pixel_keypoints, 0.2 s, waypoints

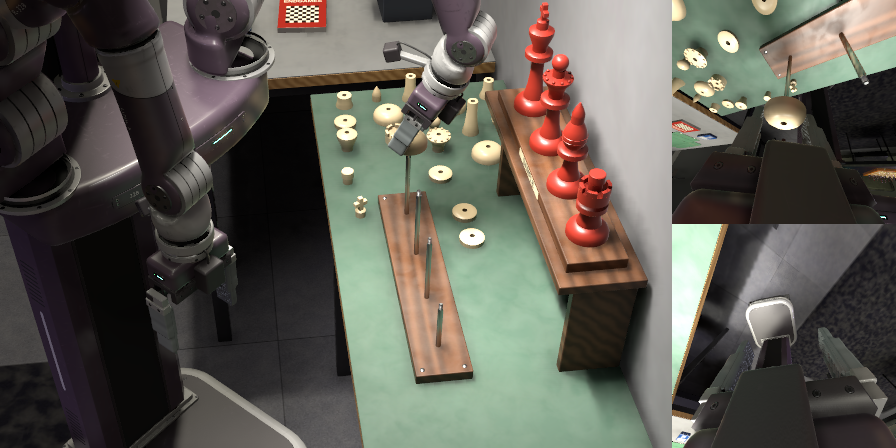R -177 118 1321, 2 75 66, -64 52 -57, 94. L 115 -142 1634, -34 55 76, -50 58 -64, 56. Base. Camera 1163, -2 -75 -66

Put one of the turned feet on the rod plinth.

R351533500 L602296502561386503580352501 B500500500
